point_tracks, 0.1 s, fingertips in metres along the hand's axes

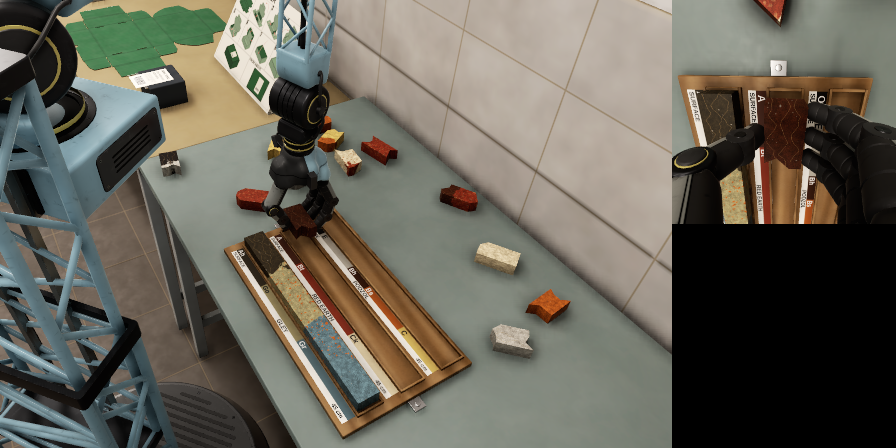R -79 -18 1185, -5 73 69, 87 -30 39, 39, tips 0 -32 175, 30 31 178, 0 31 178, -30 31 178. Base. Camera 889, 4 -73 -69
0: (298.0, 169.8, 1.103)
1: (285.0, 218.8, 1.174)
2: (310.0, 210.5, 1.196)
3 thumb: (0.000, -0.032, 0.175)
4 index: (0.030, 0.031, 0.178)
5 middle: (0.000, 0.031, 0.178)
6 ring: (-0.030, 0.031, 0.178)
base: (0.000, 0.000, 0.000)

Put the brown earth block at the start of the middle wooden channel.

0: (299.1, 171.6, 1.101)
1: (290.1, 220.0, 1.174)
2: (308.3, 213.2, 1.191)
3 thumb: (0.000, -0.021, 0.172)
4 index: (0.030, 0.025, 0.177)
5 middle: (0.000, 0.024, 0.177)
6 ring: (-0.030, 0.025, 0.176)
